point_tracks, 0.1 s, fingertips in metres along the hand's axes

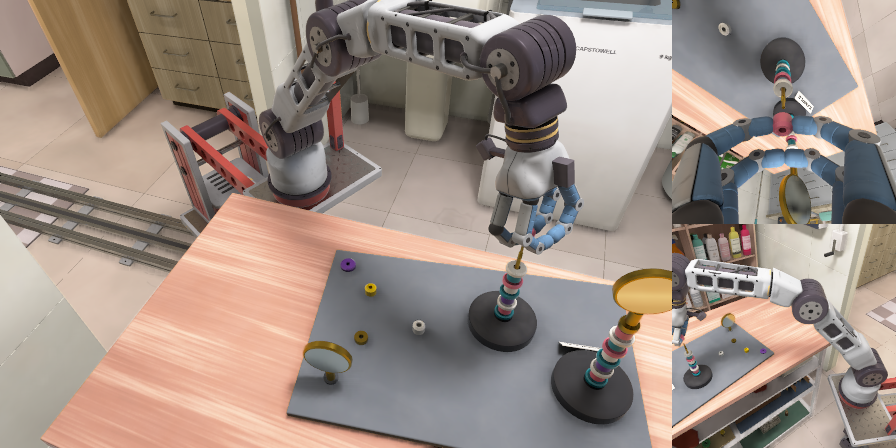R 275 25 681, 25 84 49, 82 -45 35, 15, tips 18 -16 131, 18 15 131, -18 6 127, -18 -6 127. Base. Camera 1607, -7 -70 -71
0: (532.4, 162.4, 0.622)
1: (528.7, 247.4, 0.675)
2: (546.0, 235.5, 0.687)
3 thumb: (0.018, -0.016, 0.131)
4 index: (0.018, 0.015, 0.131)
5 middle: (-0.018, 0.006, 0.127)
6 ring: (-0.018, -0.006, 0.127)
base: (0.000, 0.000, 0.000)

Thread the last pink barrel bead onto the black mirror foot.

0: (532.2, 165.2, 0.626)
1: (532.1, 247.0, 0.681)
2: (542.2, 240.1, 0.688)
3 thumb: (0.018, -0.008, 0.126)
4 index: (0.018, 0.001, 0.124)
5 middle: (-0.018, 0.002, 0.124)
6 ring: (-0.018, -0.002, 0.124)
